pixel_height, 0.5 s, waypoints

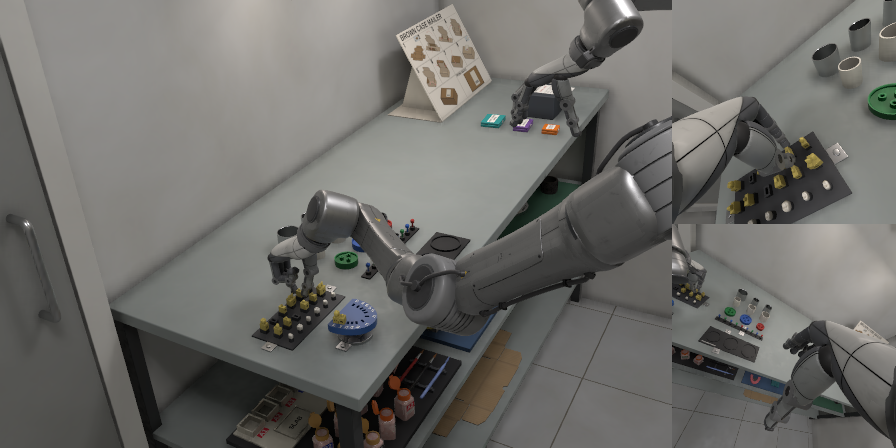R 359 535 1306, 0 100 0, -72 0 70, 104, tips 9 -10 133, 25 112 135, 7 113 135, -11 113 131. L -140 813 1216, 0 100 0, 85 0 -53, 2, tips 16 -36 135, 17 -62 136, 7 -47 78, -11 -43 70. Base. Camera 843, -4 48 88, 100 8 0

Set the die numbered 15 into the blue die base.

R544124308500500500500 L297280049499500500498t501491498i501507498m500500495r500499495 B500500500
